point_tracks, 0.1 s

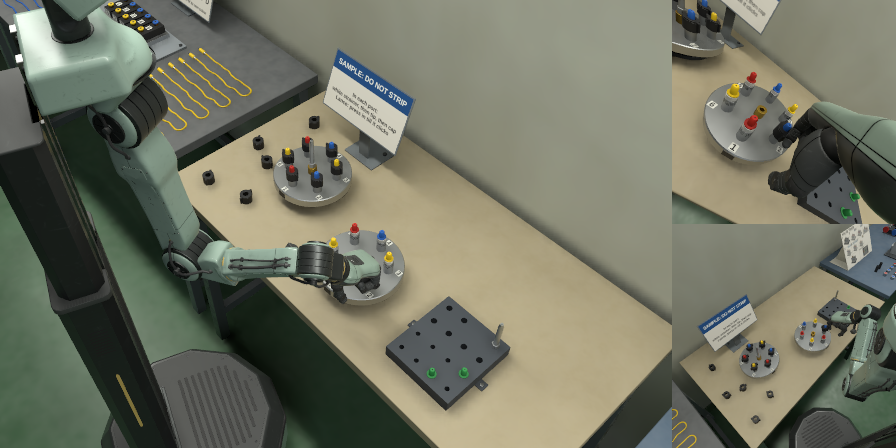R 41 155 1652, 1 66 76, 76 -50 42, 29, tips 19 23 149, 19 90 150, 8 52 89, -13 49 79. Base. Camera 2328, 0 -66 -75
0: (352.9, 257.1, 1.561)
1: (344.8, 294.2, 1.642)
2: (360.2, 283.1, 1.662)
3: (0.019, 0.023, 0.149)
4: (0.019, 0.090, 0.150)
5: (0.008, 0.052, 0.089)
6: (-0.013, 0.049, 0.079)
base: (0.000, 0.000, 0.000)

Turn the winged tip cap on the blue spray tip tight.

0: (346.4, 251.0, 1.575)
1: (338.5, 288.0, 1.655)
2: (353.3, 277.5, 1.675)
3: (0.019, 0.023, 0.148)
4: (0.019, 0.086, 0.150)
5: (0.007, 0.052, 0.089)
base: (0.000, 0.000, 0.001)
